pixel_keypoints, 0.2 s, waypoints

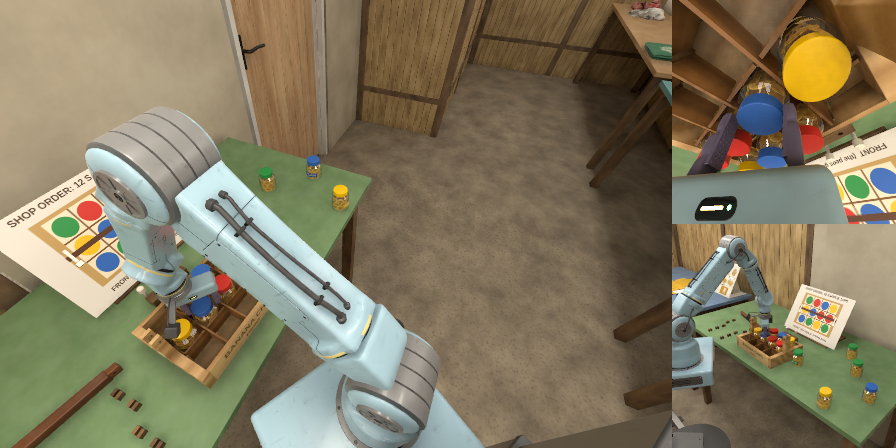R -345 202 707, 0 67 74, -89 34 -31, 56. Base. Camera 751, 0 -67 -75

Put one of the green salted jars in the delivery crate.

R331582485368613487335633487 B500500500
